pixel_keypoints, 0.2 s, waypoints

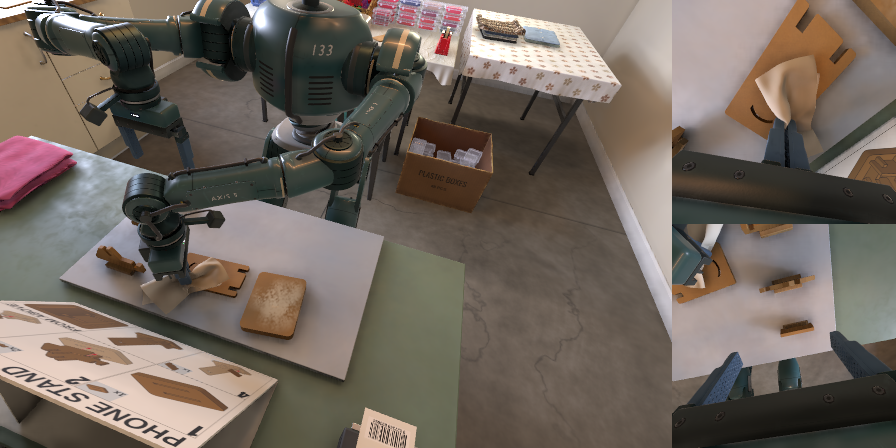R -352 -133 659, -9 68 73, -95 -27 14, 110. L -298 104 642, -8 68 73, 22 72 -65, 2. Base. Camera 1418, 9 -68 -73

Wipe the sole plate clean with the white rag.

R307317500 L330520503348587501349569506 B499500500
